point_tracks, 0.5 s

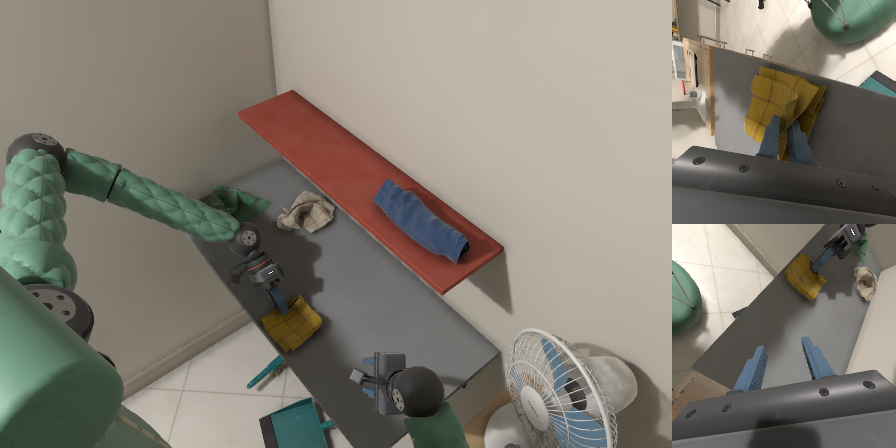R 70 318 1087, -35 13 93, 2 -99 15, 49. L -140 224 1358, 46 88 9, -42 12 90, 13. Base. Camera 1164, 0 -69 -72
0: (394.4, 383.4, 0.976)
1: (368.2, 391.5, 1.082)
2: (368.4, 357.7, 1.093)
10: (260.2, 268.2, 1.347)
11: (279.6, 308.2, 1.373)
12: (283.8, 308.5, 1.343)
base: (0.000, 0.000, 0.000)

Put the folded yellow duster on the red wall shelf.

0: (394.2, 383.4, 0.976)
1: (368.1, 391.5, 1.082)
2: (368.3, 357.6, 1.092)
10: (254.8, 260.7, 1.359)
11: (273.9, 300.6, 1.385)
12: (278.0, 300.8, 1.354)
